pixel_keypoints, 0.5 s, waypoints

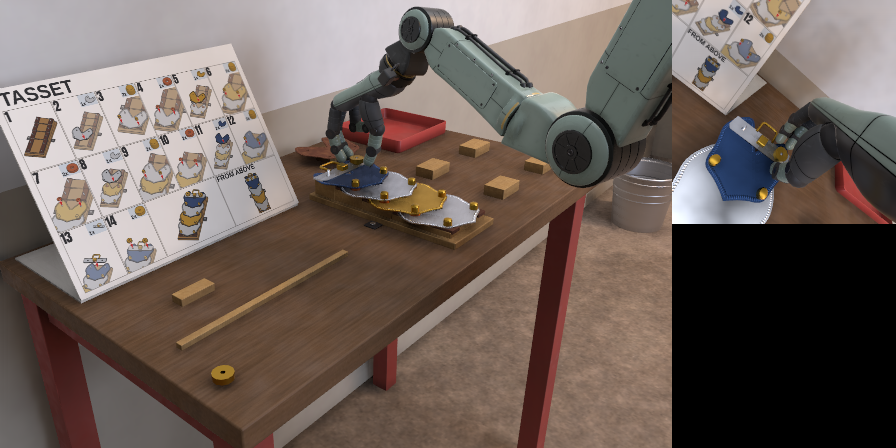R 38 -128 1210, 1 90 44, -80 -25 54, 34, tips 19 30 149, 31 82 150, 8 83 150, -13 48 79. Base. Camera 1277, -1 -90 -43

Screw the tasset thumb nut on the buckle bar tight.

R520299500527398504512393496t500508500i500487500m500490500r500500500 B500500500
